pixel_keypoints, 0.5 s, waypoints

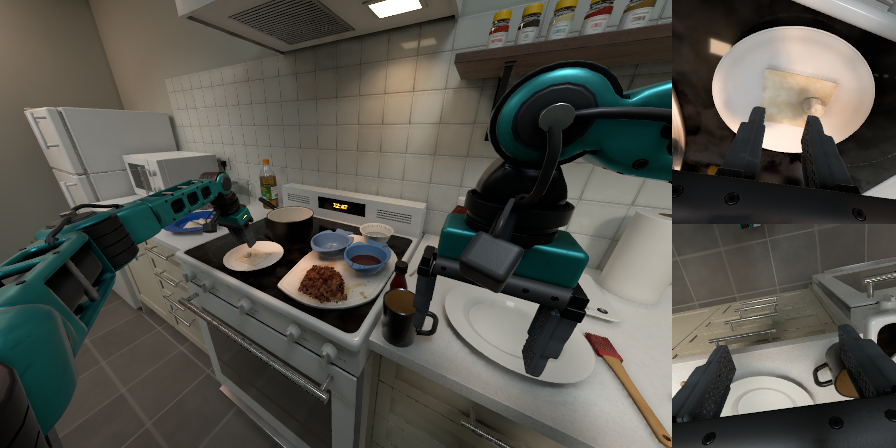R 147 117 242, 0 92 39, -86 -20 47, 94. L -288 54 716, 12 76 64, -92 -15 36, 35. Camera 1338, 0 -92 -39

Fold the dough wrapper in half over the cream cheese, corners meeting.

R666510502 L411501573419539563429542569
